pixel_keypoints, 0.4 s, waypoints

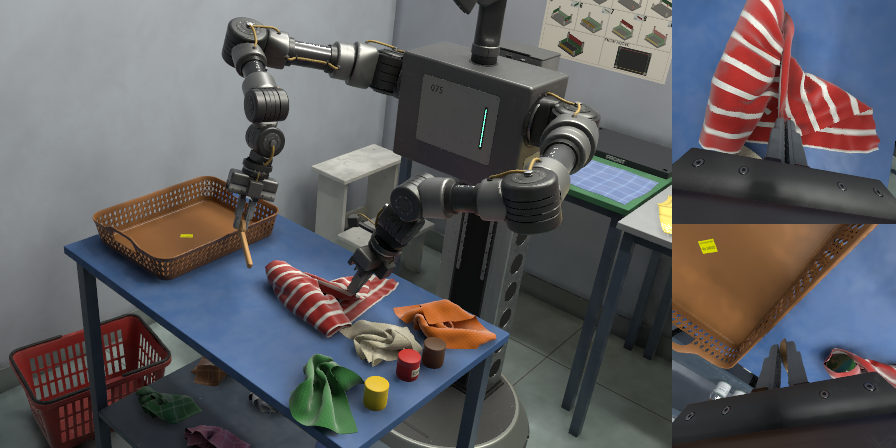R -223 0 1776, -29 93 20, 92 21 34, 10. L 42 138 1666, -44 69 57, 67 -17 72, 2. Base. Camera 947, 7 -88 -47

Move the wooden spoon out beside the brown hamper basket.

R410451473391516486398523480 L544537500520591499516594501 B500500500
